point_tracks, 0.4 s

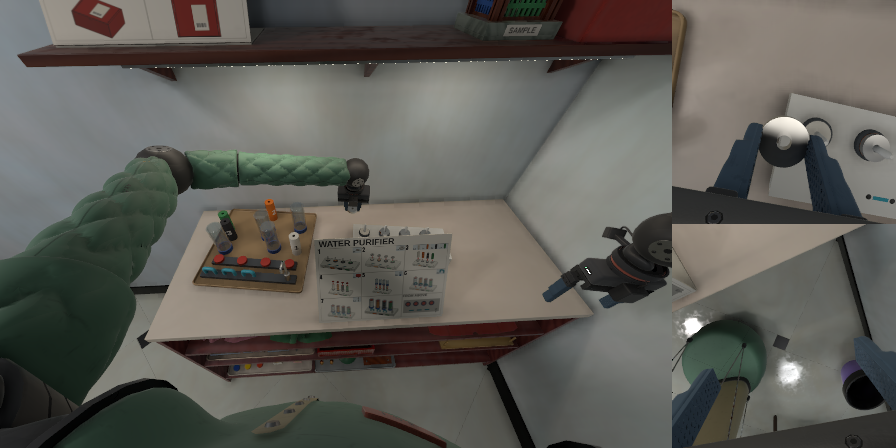R 539 166 528, 0 68 74, 99 9 -8, 110. L 64 -64 929, 2 47 89, 100 5 -5, 36. Base. Head 7 47. Camera 819, 0 -68 -74
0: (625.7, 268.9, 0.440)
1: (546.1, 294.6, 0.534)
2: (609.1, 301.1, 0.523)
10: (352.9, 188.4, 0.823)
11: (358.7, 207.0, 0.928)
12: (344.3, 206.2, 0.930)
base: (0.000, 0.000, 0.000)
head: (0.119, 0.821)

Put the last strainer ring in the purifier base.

0: (625.7, 268.9, 0.440)
1: (546.2, 294.6, 0.534)
2: (609.2, 301.1, 0.523)
10: (368.1, 202.3, 0.850)
11: (370.9, 218.7, 0.955)
12: (359.4, 218.2, 0.957)
